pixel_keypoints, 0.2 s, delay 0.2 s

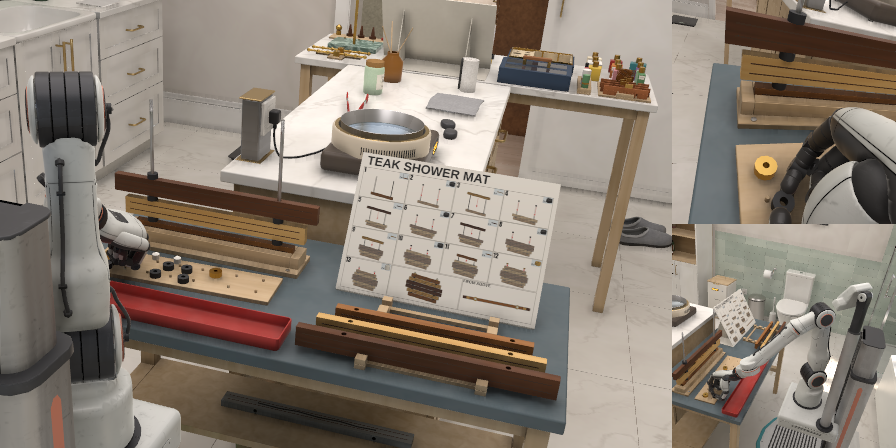R -488 93 1777, -31 74 59, 69 -25 68, 6, tips 25 46 154, 26 84 156, 9 62 93, -14 58 83, -30 58 76. Base. Camera 856, 7 -91 -41

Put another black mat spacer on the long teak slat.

R281501501269565502276560500t501506498i501495498m500502496r499502496l500502497 B500500500
